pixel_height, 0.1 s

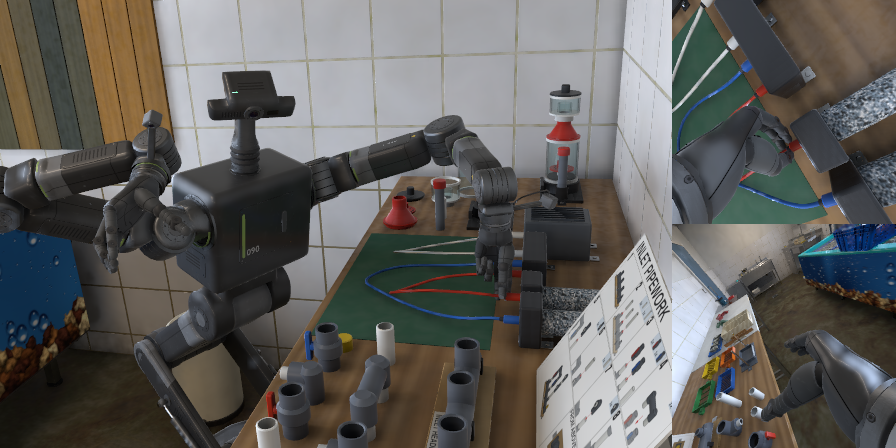R -311 364 946, 54 49 -69, -81 7 -58, 96, tips 15 -12 123, 21 106 124, 4 106 125, -13 107 122, -28 104 102. L 294 627 1216, -12 83 -55, -20 -56 -80, 8, tips 15 -36 124, 23 -61 124, 6 -57 125, -10 -41 59, -22 -40 53. Base. Camera 669, -2 35 94, 100 7 0

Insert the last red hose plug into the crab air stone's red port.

R148241305t500500500 L501290045500500500534t500519501i501487501m501481500r500501507l501501506 B500500500
